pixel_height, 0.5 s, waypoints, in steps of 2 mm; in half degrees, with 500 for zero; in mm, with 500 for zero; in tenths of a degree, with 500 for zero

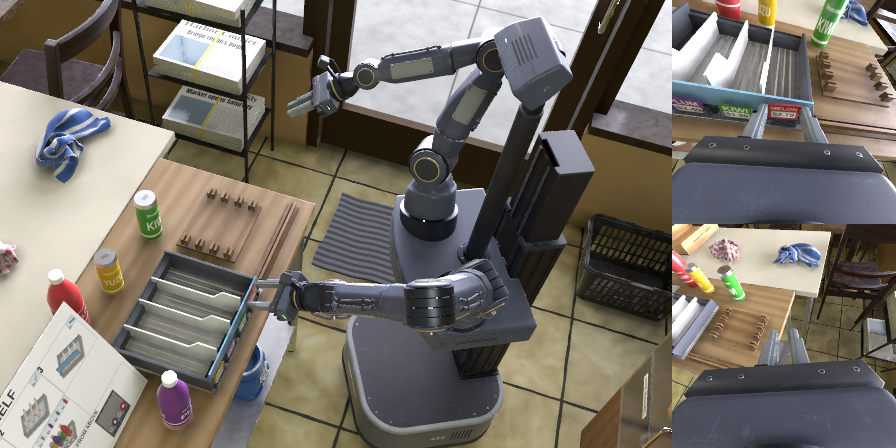R -6 1305 1390, -82 57 -3, -3 1 100, 16. L -70 1493 938, -79 52 32, 30 -13 95, 47. Base. Camera 2383, 6 79 61, 100 -8 0

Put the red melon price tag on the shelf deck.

R292108539 L258297435487499504495 B500500500
